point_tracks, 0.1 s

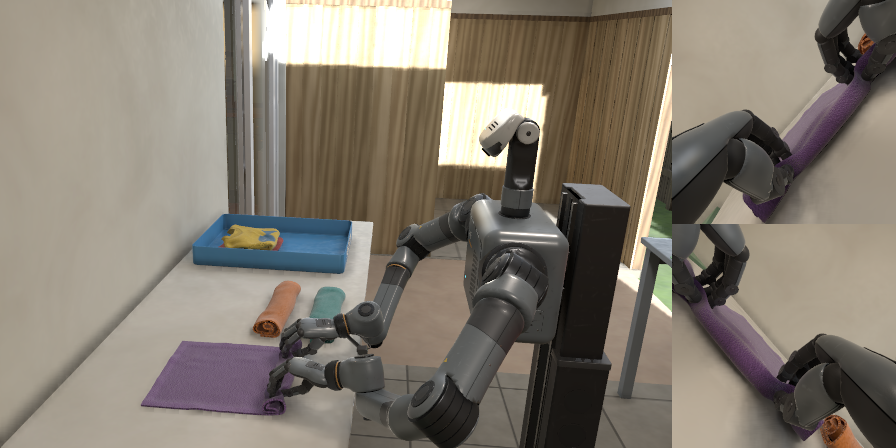R -115 339 1518, -62 72 29, -77 -51 -38, 5, tips 18 43 120, 25 64 124, 6 64 125, -14 59 121. L -124 391 1356, -62 73 29, 73 67 -15, 1, tips 19 -45 119, 25 -62 124, 6 -63 125, -14 -59 122. Base. Camera 1605, 3 -95 -30
0: (319.2, 322.4, 1.483)
1: (294.5, 355.7, 1.522)
2: (286.9, 351.6, 1.513)
3: (0.018, 0.043, 0.120)
4: (0.025, 0.064, 0.124)
5: (0.006, 0.064, 0.125)
6: (-0.014, 0.059, 0.121)
10: (312.9, 357.1, 1.321)
11: (284.6, 394.9, 1.354)
12: (278.2, 388.4, 1.357)
13: (0.019, -0.045, 0.119)
14: (0.025, -0.062, 0.124)
15: (0.006, -0.063, 0.125)
16: (-0.014, -0.059, 0.122)
base: (0.000, 0.000, 0.000)

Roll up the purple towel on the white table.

0: (318.8, 322.8, 1.484)
1: (293.5, 355.7, 1.523)
2: (287.3, 352.4, 1.515)
3: (0.021, 0.064, 0.110)
4: (0.023, 0.043, 0.117)
5: (0.006, 0.052, 0.120)
6: (-0.014, 0.057, 0.121)
10: (312.2, 357.8, 1.321)
11: (283.9, 395.6, 1.354)
12: (277.7, 389.4, 1.357)
13: (0.021, -0.065, 0.110)
14: (0.023, -0.042, 0.117)
15: (0.006, -0.051, 0.120)
16: (-0.014, -0.056, 0.121)
